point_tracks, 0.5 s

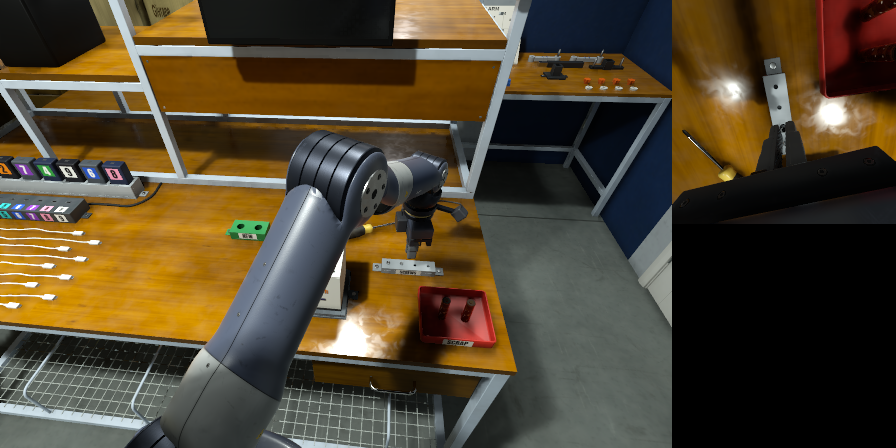R 177 64 857, 1 74 68, 3 68 -74, 8. Base. Camera 710, -3 -73 -68
0: (417.2, 211.6, 0.776)
1: (408.9, 245.9, 0.867)
2: (411.0, 254.5, 0.847)
base: (0.000, 0.000, 0.000)

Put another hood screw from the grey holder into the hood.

0: (375.3, 186.7, 0.712)
1: (369.3, 228.5, 0.799)
2: (374.6, 233.9, 0.786)
